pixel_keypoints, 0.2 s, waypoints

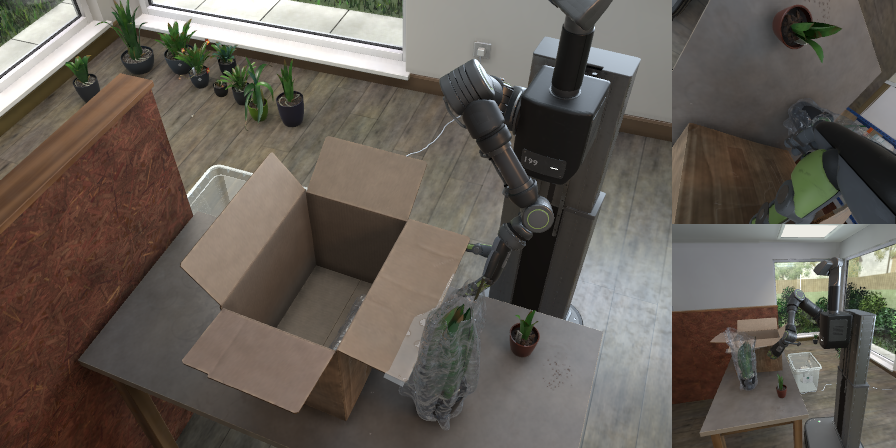R 285 103 1487, -88 10 47, 13 99 3, 83, tips 16 -2 113, 25 99 110, 6 102 115, -11 99 111, -29 98 91. Camera 1416, -7 -68 -73

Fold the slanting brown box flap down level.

R677555495622530496628597495t500500500i500501499m500500500r500503499l500500500
